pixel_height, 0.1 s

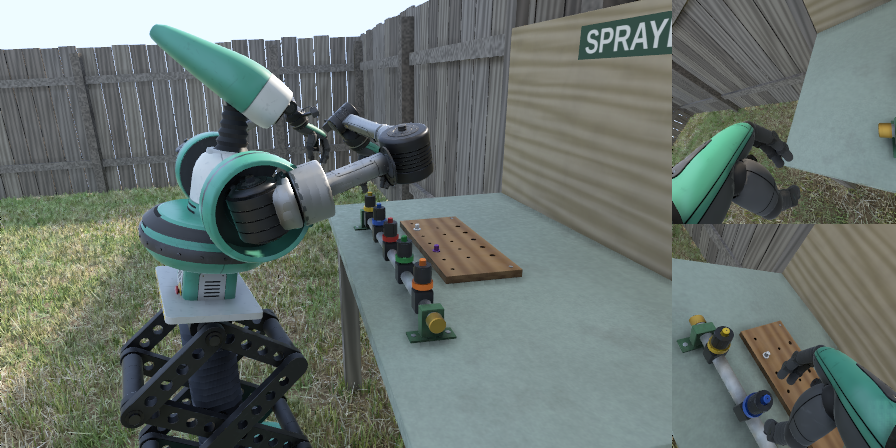R 94 296 1244, 1 100 1, 83 -1 56, 53, tips 15 13 124, 24 80 125, 6 81 125, -10 40 66, -22 39 60. L -74 271 1558, 0 100 -1, -68 0 -73, 30, tips 15 -24 124, 24 -69 126, 6 -69 126, -10 -40 66, -22 -39 60. Base. Camera 485, -1 31 95, 100 5 0

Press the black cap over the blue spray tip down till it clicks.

R365172228499500500501t500500500i500500500m500500500r500500500l500500500 L317159214500500500499t500500500i500500500m500500500r500500500l500500500 B500500500
